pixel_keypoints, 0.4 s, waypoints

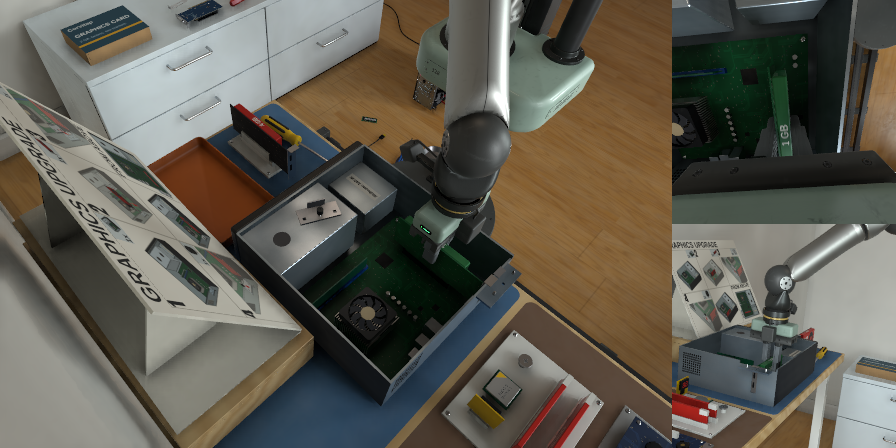R 152 39 760, -5 59 81, 71 -55 44, 16. Camera 693, 5 -58 -81

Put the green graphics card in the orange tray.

R622387400596485416604474408
